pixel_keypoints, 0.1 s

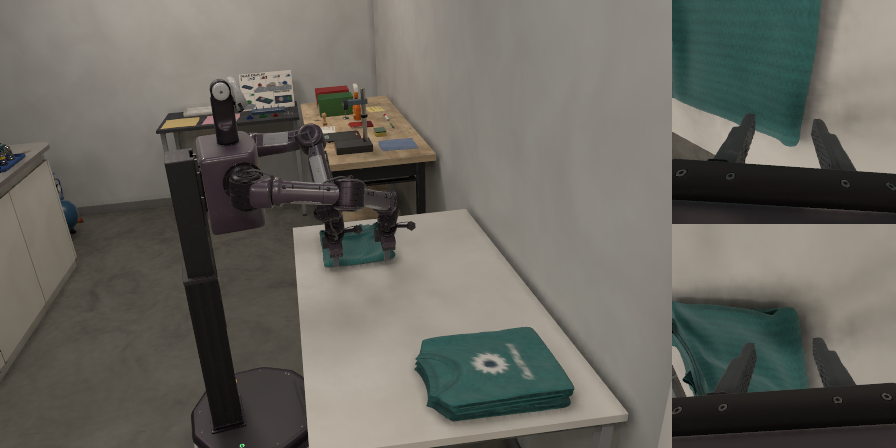R 186 97 2160, 2 61 80, 12 79 -60, 59. L -4 120 2144, 1 60 80, 12 79 -60, 59. Base. Camera 1048, -7 -91 -41

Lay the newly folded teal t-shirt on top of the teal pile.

R550512502546526502550553503 L497523502499562503497537502 B500500500
